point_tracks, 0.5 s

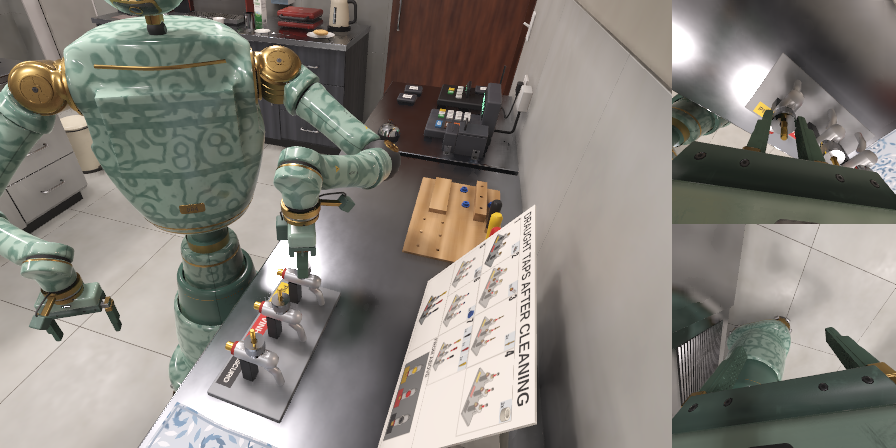R -556 237 877, -2 79 61, -97 13 -20, 110. L -66 81 770, -3 79 62, 10 62 -78, 32. Base. Camera 1561, 2 -79 -61
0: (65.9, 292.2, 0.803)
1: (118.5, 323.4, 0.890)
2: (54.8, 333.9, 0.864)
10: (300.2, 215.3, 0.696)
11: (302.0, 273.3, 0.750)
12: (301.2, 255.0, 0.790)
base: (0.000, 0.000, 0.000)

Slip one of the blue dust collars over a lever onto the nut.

0: (65.9, 292.3, 0.803)
1: (118.5, 323.4, 0.890)
2: (54.8, 334.0, 0.864)
10: (300.1, 213.5, 0.693)
11: (302.1, 274.7, 0.741)
12: (300.9, 251.0, 0.794)
